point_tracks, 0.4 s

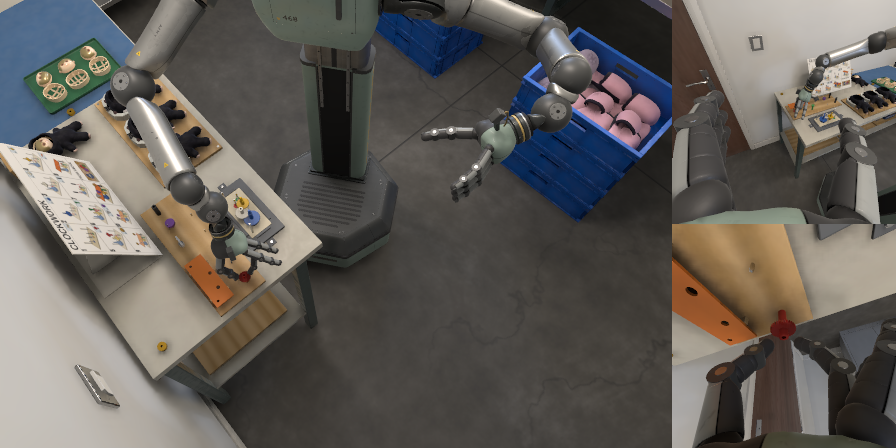R -251 130 1381, 19 73 66, 93 -35 11, 22, tips 0 -21 145, 23 102 130, 0 19 147, -23 99 132. L 220 -126 1053, -91 41 10, -31 -81 49, 126, tips 0 76 145, 23 -74 147, 0 -74 147, -23 -74 147. Base. Camera 2175, -1 -42 -91
0: (226.5, 239.9, 1.302)
1: (233.9, 274.2, 1.379)
2: (248.9, 268.5, 1.384)
3: (0.000, -0.021, 0.145)
4: (0.023, 0.102, 0.130)
5: (0.000, 0.019, 0.147)
6: (-0.023, 0.099, 0.132)
10: (497.3, 136.4, 1.042)
11: (428.0, 135.5, 1.089)
12: (457.8, 189.3, 1.017)
13: (0.000, 0.076, 0.145)
14: (0.023, -0.074, 0.147)
15: (0.000, -0.074, 0.147)
16: (-0.023, -0.074, 0.147)
base: (0.000, 0.000, 0.000)

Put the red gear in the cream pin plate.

0: (227.4, 241.3, 1.314)
1: (236.2, 274.7, 1.391)
2: (248.1, 270.1, 1.395)
3: (0.000, -0.016, 0.145)
4: (0.023, 0.102, 0.129)
5: (0.000, 0.013, 0.147)
6: (-0.023, 0.102, 0.129)
10: (497.3, 136.5, 1.042)
11: (428.0, 135.6, 1.090)
12: (457.8, 189.3, 1.017)
